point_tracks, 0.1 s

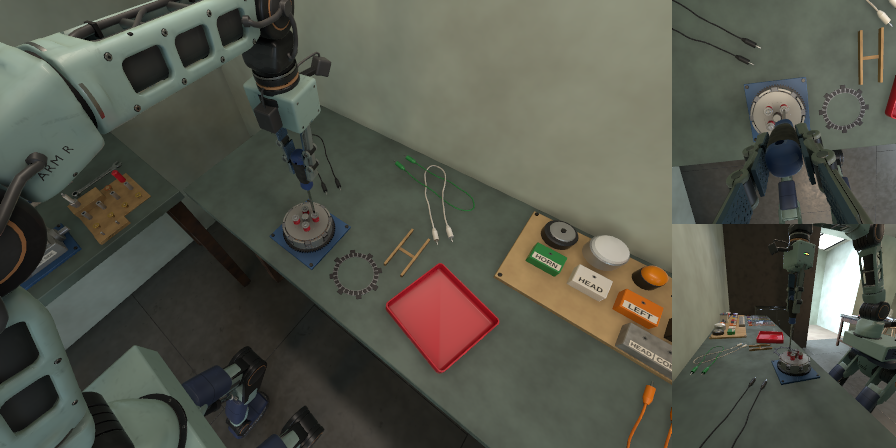R -67 -114 591, 9 52 85, 85 41 -34, 31. Base. Camera 689, -9 -53 -84
0: (287.1, 115.0, 0.489)
1: (290.7, 160.8, 0.600)
2: (311.6, 169.6, 0.583)
base: (0.000, 0.000, 0.000)

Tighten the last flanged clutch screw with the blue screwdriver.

0: (288.5, 114.7, 0.489)
1: (290.7, 165.3, 0.593)
2: (312.1, 164.6, 0.589)
